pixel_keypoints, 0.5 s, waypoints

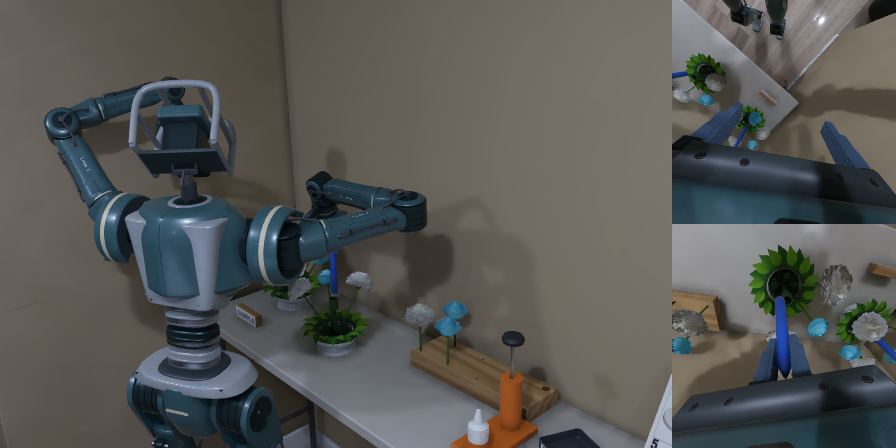R -8 69 1957, 16 83 53, -89 -11 45, 16. L -438 -173 1957, 5 94 33, -92 -8 38, 110. Base. Camera 1037, -5 -94 -33

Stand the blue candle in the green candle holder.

R486490511498542512490541510 L340345500 B500500500
